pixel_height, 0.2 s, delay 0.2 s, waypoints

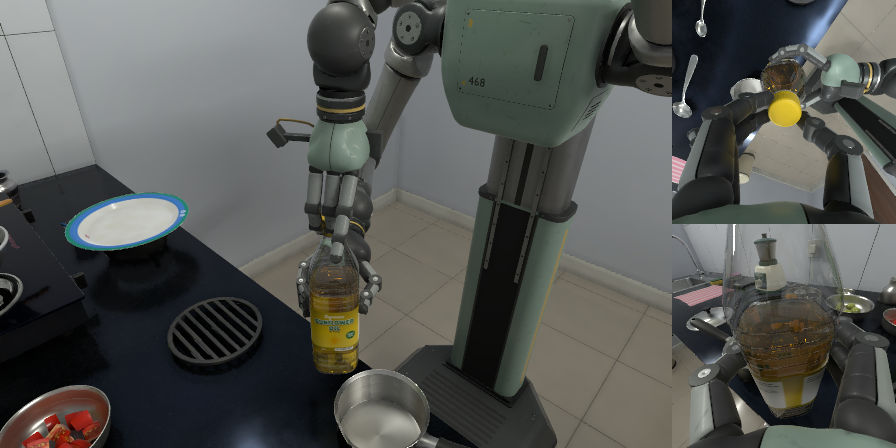R -6 457 528, -15 18 -97, -99 0 16, 68, tips 0 -43 145, 23 42 146, 0 43 147, -23 44 146. L 3 310 531, -1 100 -1, 29 1 96, 25, tips 0 22 144, 23 -20 146, 0 -21 146, -23 -98 133. Camera 625, -1 51 86, 100 1 0

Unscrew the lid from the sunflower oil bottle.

R335300169500499500486t500542486i500475495m500475496r500476496 L340218316500500500483t500463479i500529486m500531486r500506505
